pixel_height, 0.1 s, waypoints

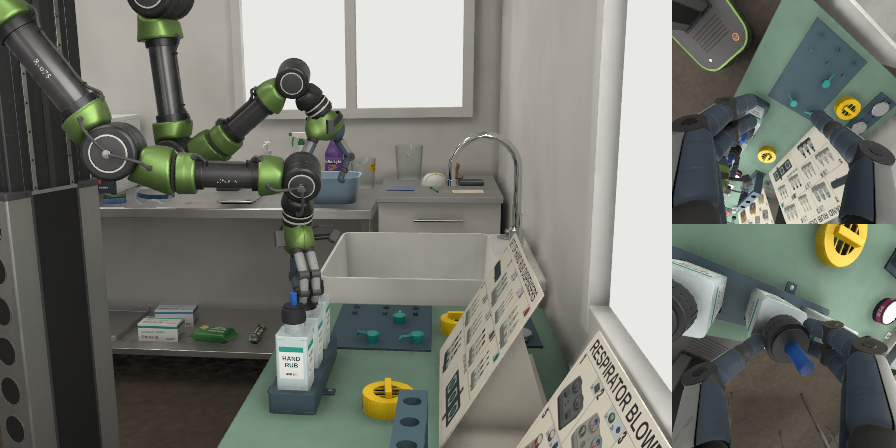R -69 422 1334, 9 95 -28, 32 -30 -90, 36, tips 0 -27 144, 12 27 147, -12 26 146. L -27 233 1631, 0 100 0, 94 0 34, 54, tips 0 36 145, 12 -35 146, -12 -35 146. Base. Camera 592, 0 20 98, 100 2 0

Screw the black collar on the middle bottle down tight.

R304297170501592499485t500515496i500486497m500487497 L326177359499501500501t500500500i500499500m500498500 B500500500
